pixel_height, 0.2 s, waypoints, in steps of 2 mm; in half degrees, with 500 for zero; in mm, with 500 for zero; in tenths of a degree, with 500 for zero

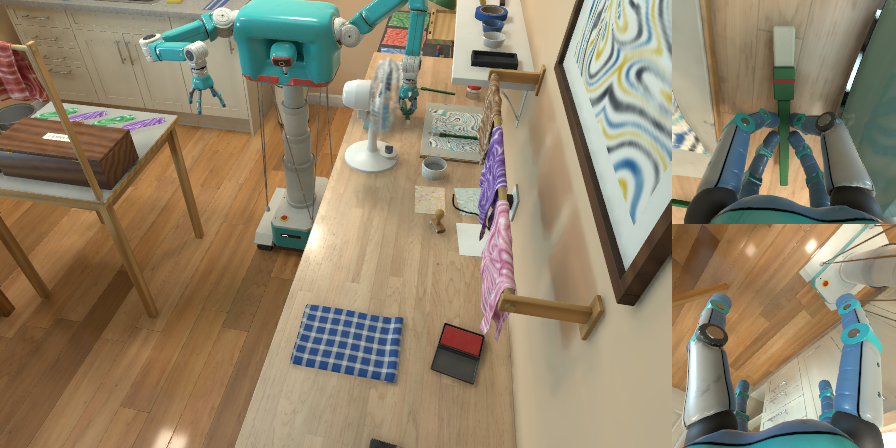R -534 986 1767, 0 100 0, 98 0 -22, 126, tips 0 -73 123, 72 0 123, 0 72 123, -72 0 123. L 300 1070 1836, 1 100 -1, -72 0 -70, 16, tips 0 15 122, 15 0 122, 0 -15 122, -15 0 122. Base. Camera 2011, 0 69 73, 100 1 0

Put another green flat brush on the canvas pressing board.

R206102513i500500500m500500500r500500500 L408109476500500500485t500492496i488500494m500511494r511500495 B500500500
